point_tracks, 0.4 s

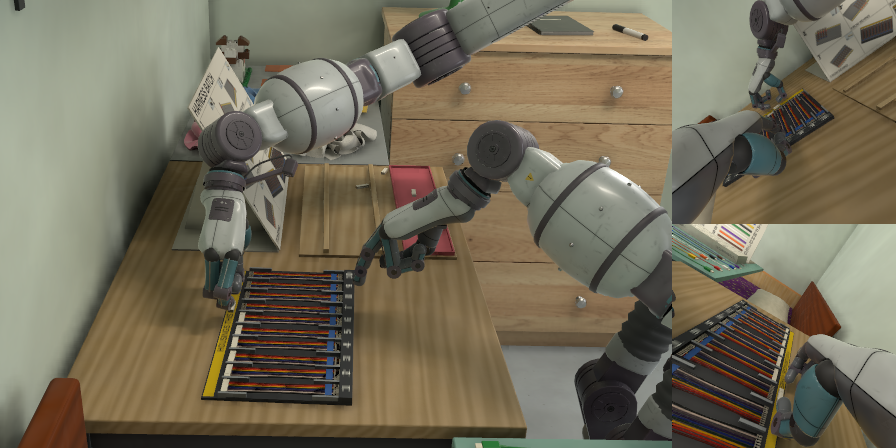R -165 118 1334, -2 93 37, -12 37 -92, 14, tips 24 34 133, 26 83 135, 9 54 93. L 113 92 1292, -1 91 41, 100 2 -2, 0, tips 44 -96 117, 40 -136 149, 7 -50 81. Base. Camera 697, 3 -91 -42
0: (226.5, 227.6, 1.289)
1: (231.1, 294.2, 1.349)
2: (226.0, 304.0, 1.318)
3: (0.024, 0.034, 0.133)
4: (0.026, 0.083, 0.135)
5: (0.009, 0.054, 0.093)
10: (413.8, 210.8, 1.243)
11: (416.5, 284.0, 1.292)
12: (403.2, 283.7, 1.292)
13: (0.044, -0.096, 0.117)
14: (0.040, -0.136, 0.149)
15: (0.007, -0.050, 0.081)
base: (0.000, 0.000, 0.000)

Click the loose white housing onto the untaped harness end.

0: (228.9, 228.4, 1.290)
1: (235.5, 293.3, 1.355)
2: (224.0, 305.8, 1.315)
3: (0.024, 0.026, 0.134)
4: (0.025, 0.091, 0.135)
10: (390.1, 219.1, 1.250)
11: (393.7, 291.5, 1.300)
12: (380.5, 291.2, 1.300)
15: (0.007, -0.050, 0.080)
